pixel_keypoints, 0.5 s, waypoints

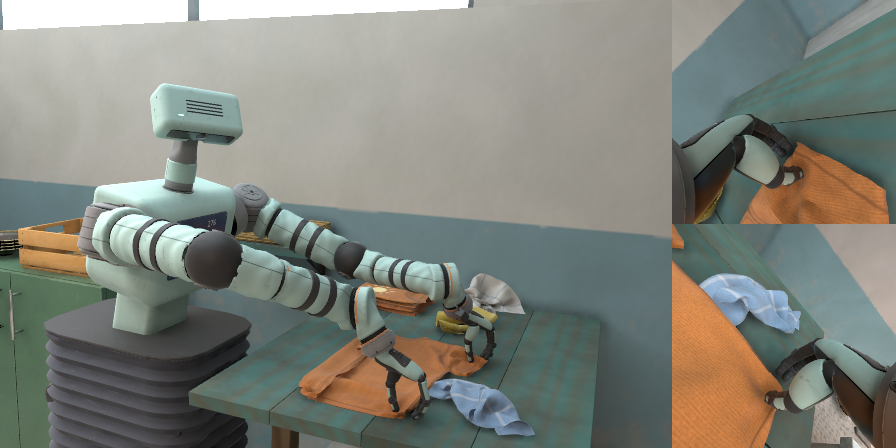R 126 332 1124, -3 99 16, 91 9 -40, 25, tips 12 21 104, 18 58 106, 3 58 106. L 315 294 1385, -3 99 16, -91 4 -40, 24, tips 13 -21 105, 18 -57 105, 4 -58 105. Base. Camera 1324, 3 -99 -16

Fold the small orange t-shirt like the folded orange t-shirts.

R572683501555775502582783500t500500500i500500500m500500500 L644623501630703500649698502t500500500i500500500m500500500
